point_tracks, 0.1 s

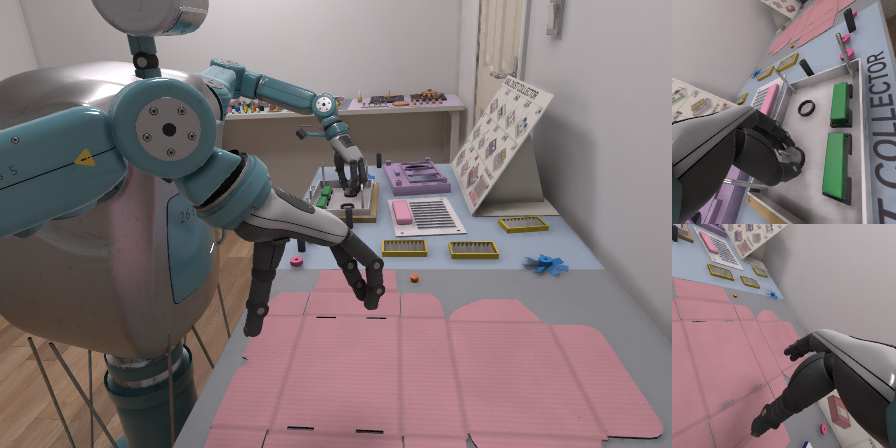R -24 82 457, 6 92 39, 92 -20 34, 96, tips 15 -12 123, 21 106 124, 4 106 125. L 38 -95 1226, 7 92 38, -62 -25 74, 20, tips 15 -27 124, 24 -62 126, 6 -62 125. Base. Camera 418, -6 -92 -39
0: (299.9, 191.5, 0.410)
1: (253.0, 323.3, 0.437)
2: (363.5, 291.8, 0.477)
3: (0.015, -0.012, 0.123)
4: (0.021, 0.106, 0.124)
5: (0.004, 0.106, 0.125)
10: (346.7, 142.0, 1.181)
11: (344.7, 185.6, 1.241)
12: (354.5, 188.6, 1.211)
13: (0.015, -0.027, 0.124)
14: (0.024, -0.062, 0.126)
15: (0.006, -0.062, 0.125)
base: (0.000, 0.000, 0.000)

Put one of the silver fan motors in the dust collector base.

0: (300.0, 191.4, 0.410)
1: (253.1, 323.2, 0.437)
2: (363.6, 291.7, 0.477)
10: (346.6, 142.0, 1.181)
11: (344.4, 185.5, 1.242)
12: (354.4, 188.5, 1.211)
13: (0.015, -0.026, 0.124)
14: (0.024, -0.063, 0.126)
15: (0.006, -0.063, 0.125)
